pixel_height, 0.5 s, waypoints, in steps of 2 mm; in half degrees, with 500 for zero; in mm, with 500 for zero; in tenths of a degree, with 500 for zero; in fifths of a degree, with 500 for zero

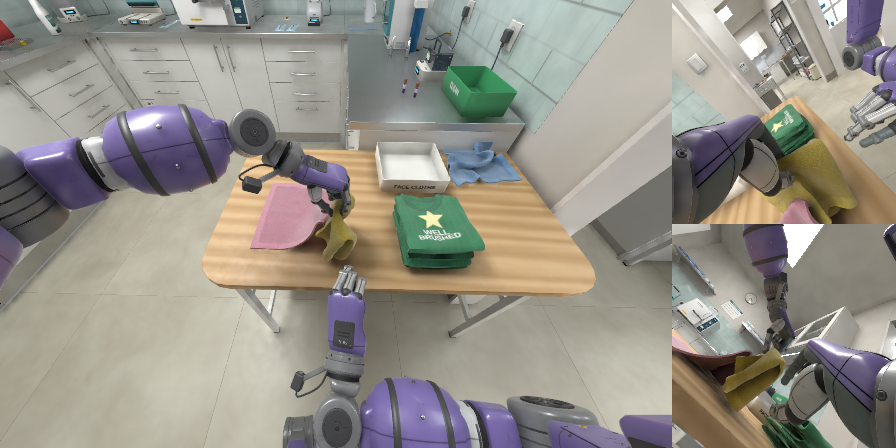R 30 437 198, 26 42 87, -9 -89 46, 17, tips 15 24 125, 16 70 125, 6 43 75, -10 40 66. L 2 367 326, 20 98 0, -98 20 -1, 0, tips 15 -36 123, 16 -57 124, 7 -45 63, -10 -43 56. Base. Head 0 52. Camera 1310, 0 78 62, 100 0 0

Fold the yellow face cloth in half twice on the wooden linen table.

R350279437500500500499t500500500i500500500m499500500r500500500 L334209473500500495500t500494498i501508497m500501501r500500500 B500500500
